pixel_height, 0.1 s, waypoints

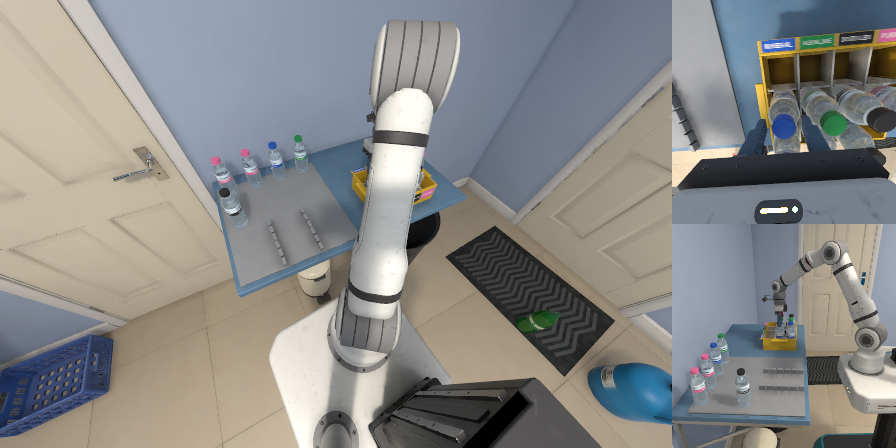R 147 523 648, 0 100 1, 89 0 45, 50. Base. Camera 692, 0 80 60, 100 0 0

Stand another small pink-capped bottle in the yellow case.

R373156216501501501500 B500500500
